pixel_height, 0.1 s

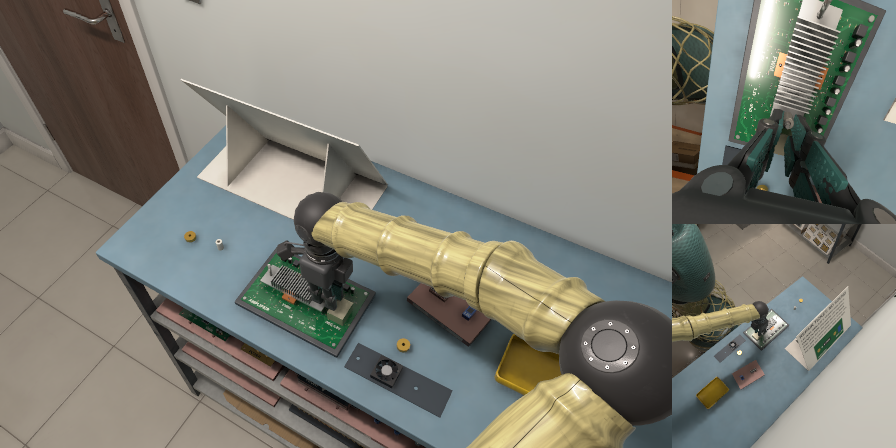R -42 928 546, 0 100 -1, 50 0 87, 13. Base. Camera 997, -2 79 61, 100 3 0

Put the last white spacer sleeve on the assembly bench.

R326286098500500500497 B500500500
